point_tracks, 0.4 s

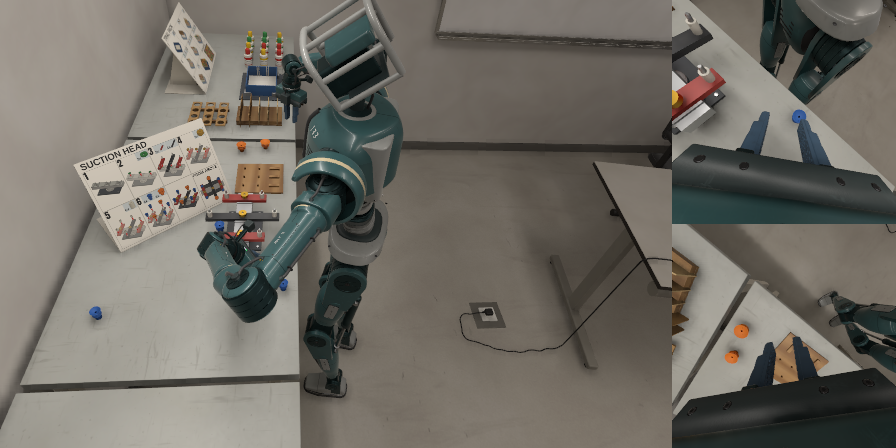R -171 -405 1656, -8 69 72, 83 45 -33, 25. L -211 113 1263, 46 27 84, 60 61 -52, 40. Base. Camera 1970, 7 -69 -72
0: (290.4, 87.8, 1.570)
1: (285.4, 114.4, 1.664)
2: (294.9, 118.7, 1.649)
10: (235.1, 253.1, 1.162)
11: (267.6, 268.8, 1.247)
12: (257.0, 255.1, 1.279)
base: (0.000, 0.000, 0.000)

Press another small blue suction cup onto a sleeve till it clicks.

0: (290.3, 87.8, 1.570)
1: (285.3, 114.4, 1.664)
2: (294.8, 118.7, 1.649)
10: (248.9, 267.4, 1.178)
11: (277.3, 286.0, 1.262)
12: (267.2, 271.8, 1.295)
